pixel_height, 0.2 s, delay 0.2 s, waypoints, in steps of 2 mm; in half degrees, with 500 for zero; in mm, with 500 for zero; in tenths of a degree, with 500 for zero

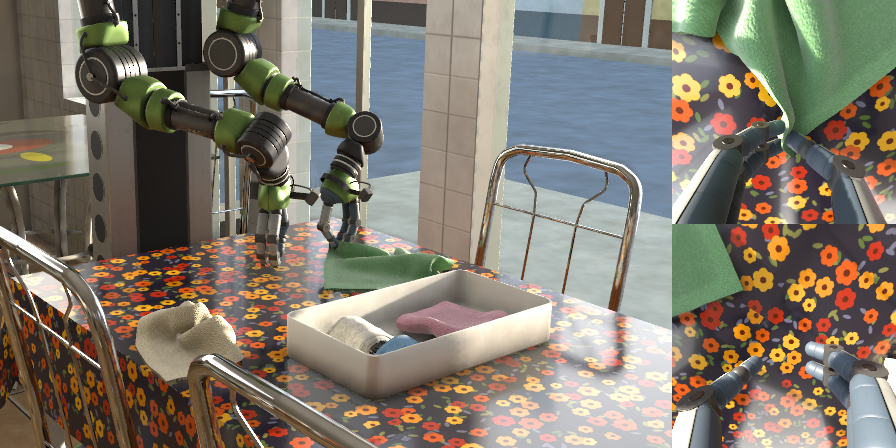R -104 529 1734, -1 100 0, -21 0 -98, 46, tips 0 -32 145, 12 31 147, -12 31 146. L 14 579 1990, 0 100 -1, -75 -1 -67, 0, tips 0 10 144, 12 -6 146, -12 -5 147. Base. Camera 1391, 0 26 97, 100 -2 0

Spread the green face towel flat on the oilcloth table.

R275252431501497500501t500500500i500500499m500500500 L337240407501503500500t500475486i500521488m500522488 B500500500
